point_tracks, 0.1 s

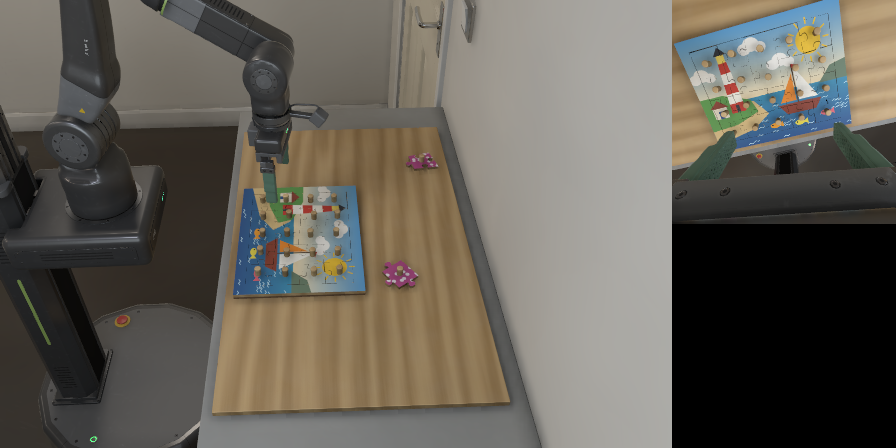R -111 -91 1252, 1 74 67, -12 67 -74, 110. Base. Camera 975, -1 -74 -67
0: (271.9, 122.4, 1.172)
1: (282.8, 155.4, 1.300)
2: (270.3, 197.2, 1.205)
base: (0.000, 0.000, 0.000)

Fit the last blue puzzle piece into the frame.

0: (259.4, 105.8, 1.167)
1: (267.0, 140.4, 1.295)
2: (261.8, 181.5, 1.199)
